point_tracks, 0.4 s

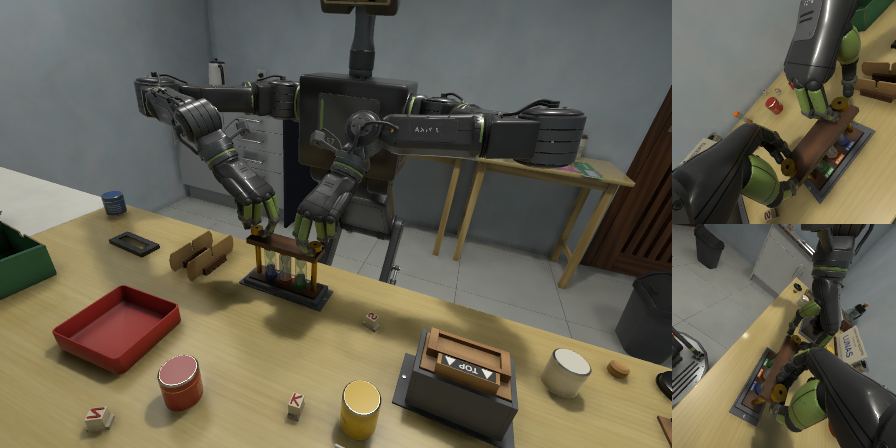R -161 5 663, -7 87 48, 91 25 -32, 29, tips 15 25 124, 24 69 125, 6 69 125, -10 41 62, -22 40 56. L -37 37 623, -5 87 49, 65 -34 68, 28, tips 16 -25 124, 24 -68 125, 6 -68 125, -10 -41 56, -22 -41 51. Base. Camera 466, 7 -88 -48
0: (252.8, 169.1, 0.605)
1: (245.6, 222.2, 0.671)
2: (265.8, 228.4, 0.655)
3: (0.015, 0.025, 0.124)
4: (0.024, 0.069, 0.125)
5: (0.006, 0.069, 0.125)
6: (-0.010, 0.041, 0.062)
7: (-0.022, 0.040, 0.056)
10: (317.4, 184.4, 0.564)
11: (324.2, 237.9, 0.639)
12: (306.8, 247.5, 0.607)
13: (0.016, -0.025, 0.124)
14: (0.024, -0.068, 0.125)
15: (0.006, -0.068, 0.125)
16: (-0.010, -0.041, 0.056)
17: (-0.022, -0.041, 0.051)
base: (0.000, 0.000, 0.000)

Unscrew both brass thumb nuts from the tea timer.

0: (253.4, 169.7, 0.606)
1: (252.6, 220.2, 0.682)
2: (260.1, 231.4, 0.645)
4: (0.024, 0.068, 0.125)
6: (-0.010, 0.041, 0.064)
7: (-0.022, 0.040, 0.058)
10: (317.3, 183.6, 0.563)
11: (327.4, 241.2, 0.627)
12: (302.7, 242.9, 0.616)
13: (0.015, -0.025, 0.124)
14: (0.024, -0.068, 0.126)
16: (-0.010, -0.040, 0.062)
17: (-0.021, -0.040, 0.056)
